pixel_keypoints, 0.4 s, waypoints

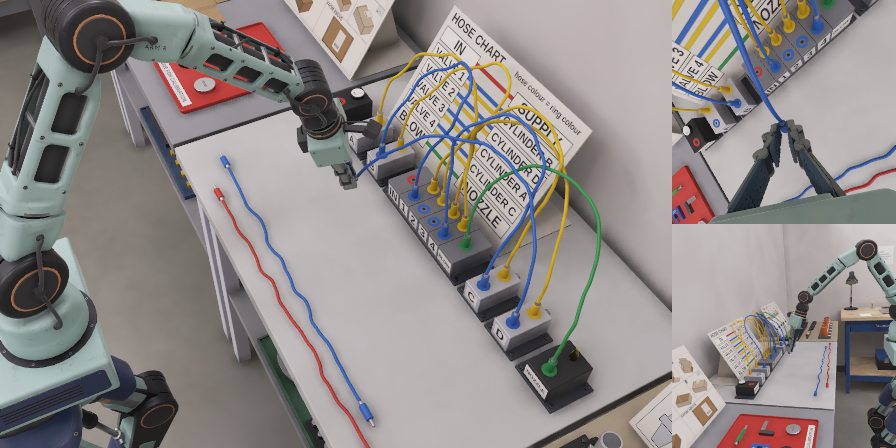R 22 -89 1383, 24 42 88, 8 89 -45, 12. Base. Camera 1121, 0 -65 -76

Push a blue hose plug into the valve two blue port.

R512422486543451479548463482 B500500500
